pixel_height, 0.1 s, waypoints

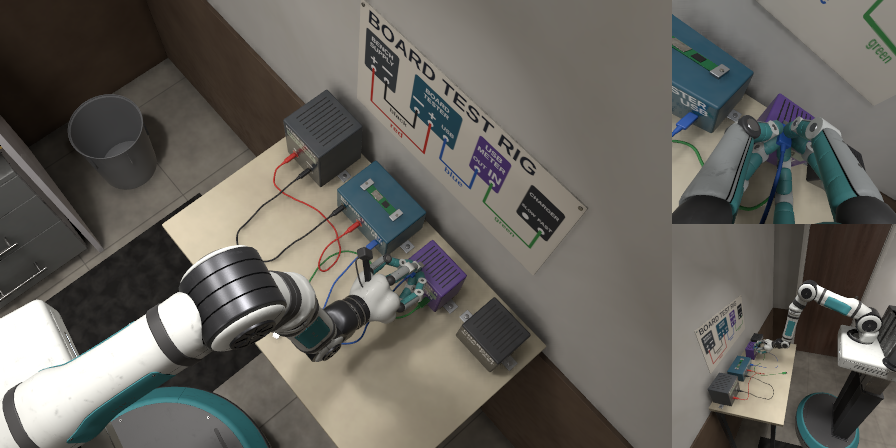R 138 1253 426, 71 40 58, 51 28 -81, 10, tips 0 -15 146, 12 -4 145, 9 11 145, -6 8 144, -10 -4 144. Base. Camera 1369, -1 92 39, 100 1 0

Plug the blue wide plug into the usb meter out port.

R401280115499500501490t500513493i485505490m492487490r506492493l509504494 B500500500
